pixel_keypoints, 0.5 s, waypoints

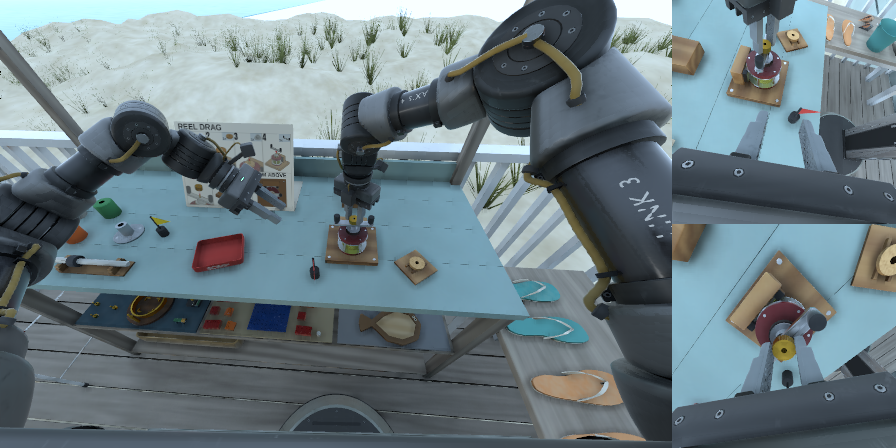R 51 -18 629, 0 70 72, 79 44 -43, 27. L -142 -30 544, 71 52 48, -6 72 -70, 39. Base. Camera 576, 0 -70 -72

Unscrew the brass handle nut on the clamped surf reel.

R520436501507483502527495498 L395435501 B500500500
